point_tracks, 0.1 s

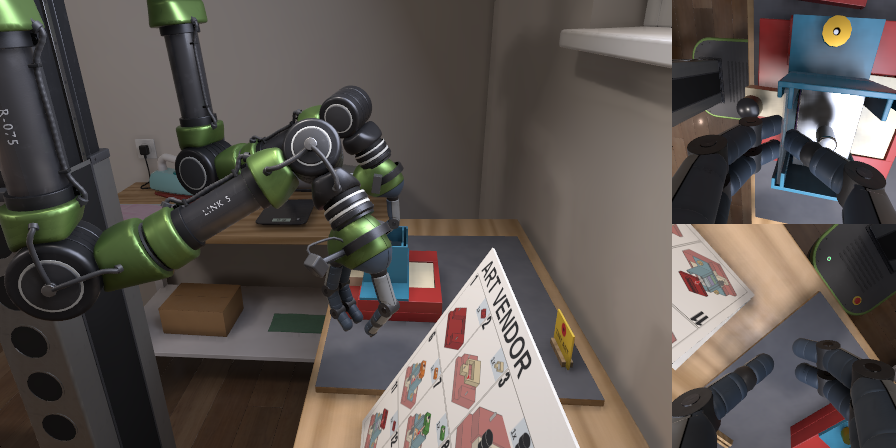R 34 131 663, 4 92 39, -74 -23 63, 16, tips 0 -17 145, 12 15 147, -12 16 147. L 62 25 906, -11 91 40, 98 16 -9, 0, tips 0 7 144, 12 -8 146, -12 -7 147. Base. Camera 506, -5 -92 -39
0: (358.1, 239.7, 0.616)
1: (370.4, 324.1, 0.652)
2: (350.1, 314.8, 0.674)
3: (0.000, -0.017, 0.145)
4: (0.012, 0.015, 0.147)
5: (-0.012, 0.016, 0.147)
10: (377.5, 175.1, 0.858)
11: (373.3, 237.1, 0.905)
12: (362.7, 235.4, 0.907)
13: (0.000, 0.007, 0.144)
14: (0.012, -0.008, 0.146)
15: (-0.012, -0.007, 0.147)
base: (0.000, 0.000, 0.000)

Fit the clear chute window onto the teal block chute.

0: (358.3, 239.8, 0.616)
1: (370.6, 324.2, 0.652)
2: (350.2, 314.8, 0.674)
3: (0.000, -0.018, 0.145)
4: (0.012, 0.016, 0.147)
10: (377.7, 175.8, 0.859)
11: (373.4, 237.7, 0.906)
12: (362.8, 235.9, 0.908)
13: (0.000, 0.009, 0.144)
14: (0.012, -0.010, 0.146)
15: (-0.012, -0.009, 0.147)
